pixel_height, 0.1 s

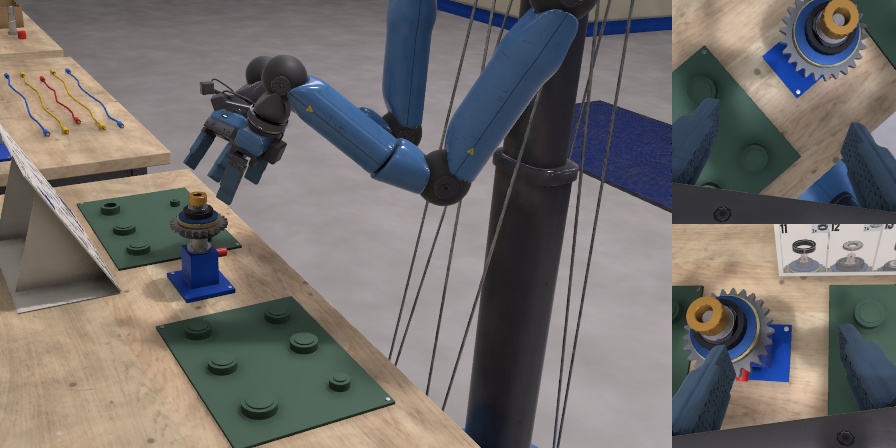R -242 574 1563, -50 75 -43, -64 1 77, 80. L -153 542 1394, -36 92 16, 37 -2 93, 94. Base. Camera 782, 1 40 92, 100 -3 0

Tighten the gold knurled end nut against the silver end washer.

R198165195501512500514 L222176243494504484460 B500500500
